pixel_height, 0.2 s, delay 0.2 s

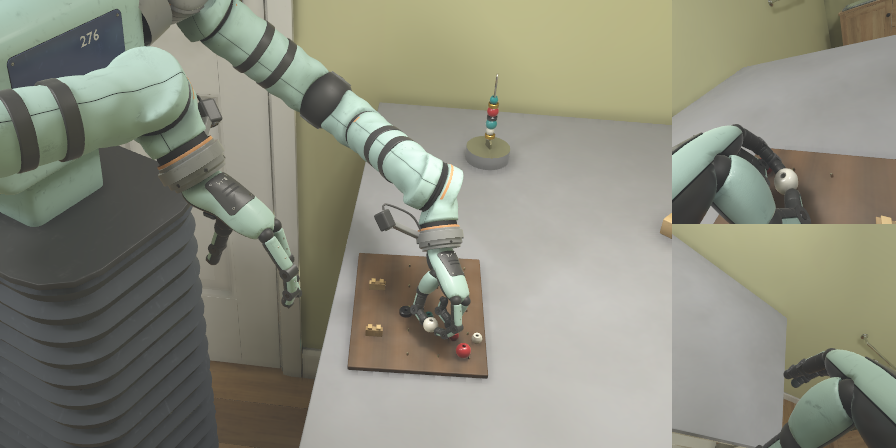R -81 567 680, 0 100 0, 84 0 -55, 81, tips 13 -10 103, 18 89 104, 3 90 105. L 135 846 893, -32 91 -26, -63 0 78, 8, tips 15 -24 90, 15 -53 91, 6 -37 54. Base. Camera 875, 0 60 80, 100 0 0

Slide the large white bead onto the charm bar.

R251272308 L442276064499487500492t500497499i501505498m500500500 B500500500
